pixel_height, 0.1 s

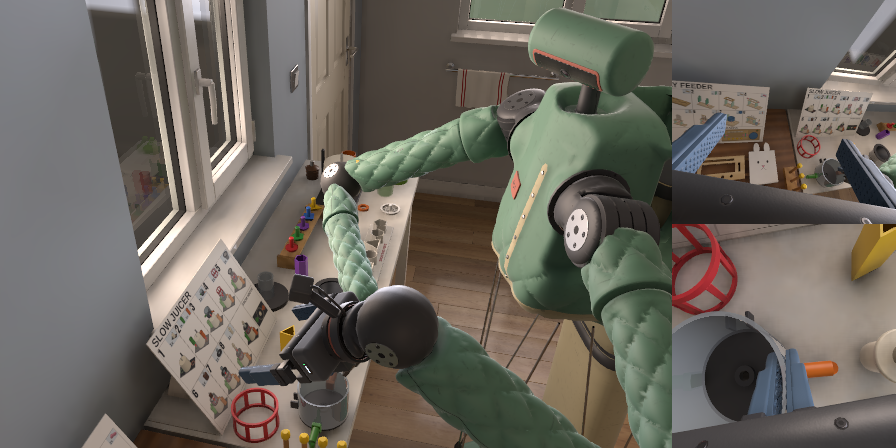R -19 1149 1078, -49 87 7, 13 -1 99, 6. L -73 574 592, -68 57 47, 50 -10 86, 110. Base. Camera 1230, 0 55 84, 100 -1 0

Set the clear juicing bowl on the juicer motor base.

R324363112499500500494 L277341655500500500500 B500500500
